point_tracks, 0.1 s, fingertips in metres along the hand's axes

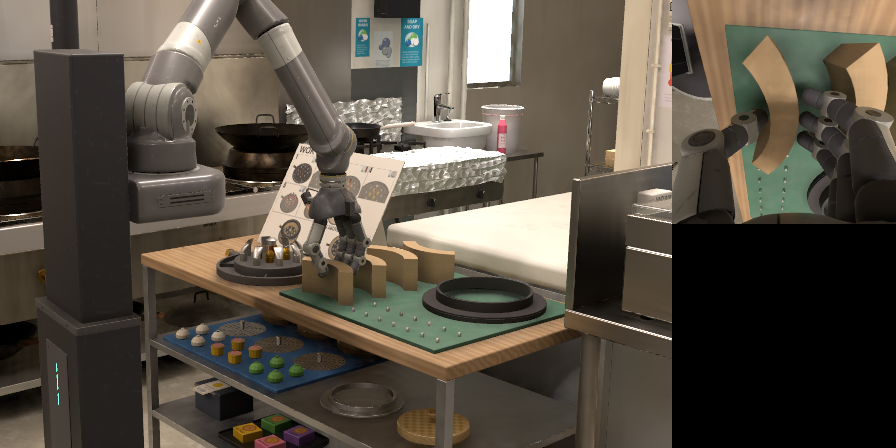R -4 89 2212, 1 97 23, 78 -15 61, 38, tips 0 -32 176, 30 29 178, 0 29 178, -30 29 178. Camera 632, 1 -98 -21
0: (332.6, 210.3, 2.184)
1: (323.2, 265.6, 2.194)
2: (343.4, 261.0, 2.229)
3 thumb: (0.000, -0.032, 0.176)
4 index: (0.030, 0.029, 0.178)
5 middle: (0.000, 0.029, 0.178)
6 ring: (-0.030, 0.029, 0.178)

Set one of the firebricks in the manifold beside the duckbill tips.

0: (332.5, 213.1, 2.185)
1: (327.5, 267.3, 2.203)
2: (339.1, 264.6, 2.223)
3 thumb: (0.000, -0.019, 0.176)
4 index: (0.030, 0.017, 0.178)
5 middle: (0.000, 0.017, 0.178)
6 ring: (-0.030, 0.017, 0.178)
